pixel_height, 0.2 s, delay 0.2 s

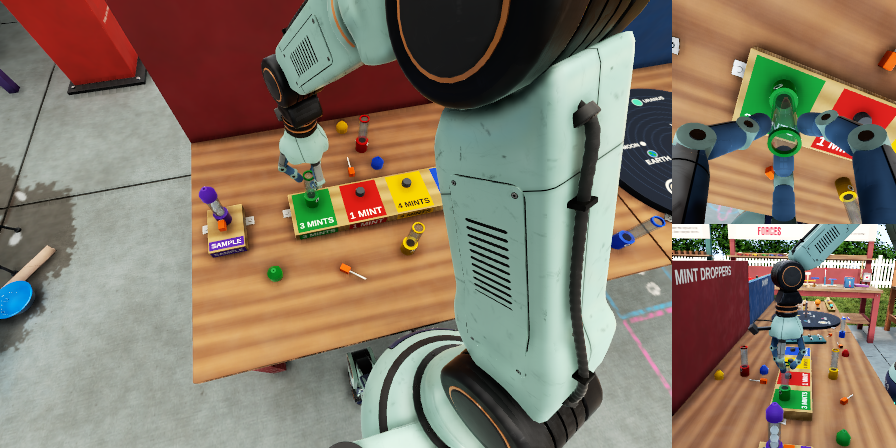R -62 545 410, 1 100 0, 100 -1 7, 25, tips 0 -20 146, 18 11 146, -18 10 146. Base. Head -14 62. Camera 685, 0 88 47, 100 0 0

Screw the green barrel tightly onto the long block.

R308176140500481500515t500492500i507504500m493504500 E501500
